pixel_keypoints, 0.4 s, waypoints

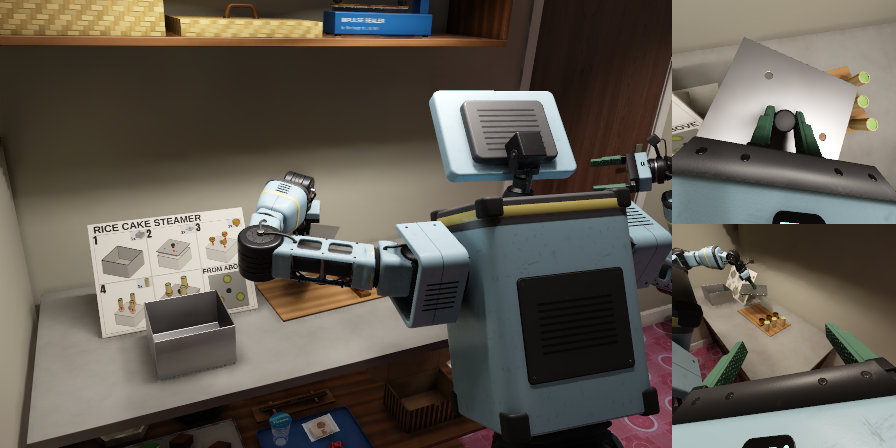R 694 -128 1443, -91 7 41, 27 -65 71, 110. L -101 16 1582, -2 54 84, 100 4 -1, 27. Base. Camera 1642, 4 -92 -38

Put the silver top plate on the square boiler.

R809420500 L465430470459468471452469466 B500500500
